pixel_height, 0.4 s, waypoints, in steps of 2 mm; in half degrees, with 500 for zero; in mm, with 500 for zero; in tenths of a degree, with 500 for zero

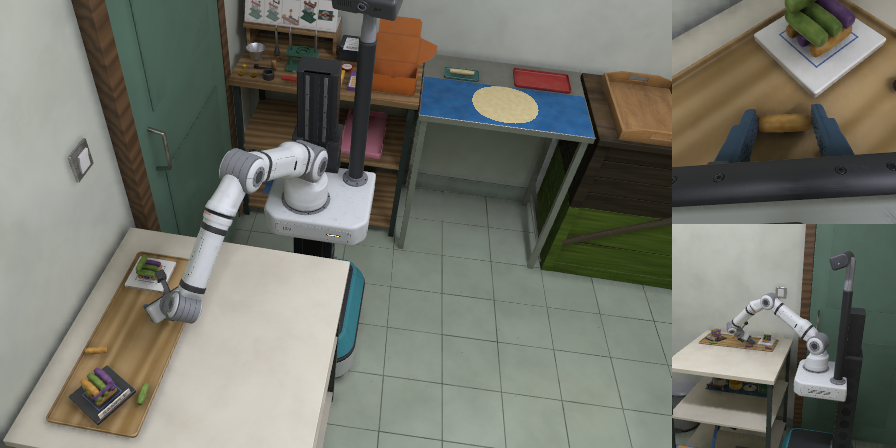R -443 1325 990, -54 64 55, 71 -1 70, 52. Base. Camera 2180, 3 71 71, 100 -5 0

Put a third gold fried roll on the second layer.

R155294436499498501499 B500500500
